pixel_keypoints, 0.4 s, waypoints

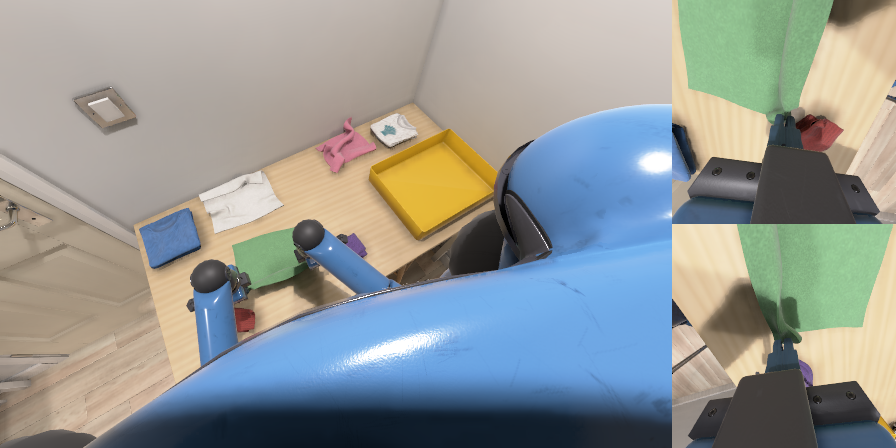R -72 110 805, -4 37 93, -42 -85 32, 3. L -277 197 761, -3 37 93, 43 84 -32, 3. Base. Camera 851, 0 -45 -89

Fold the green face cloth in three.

R475540499479564496475550501 L391589505407607501404592505 B500500500
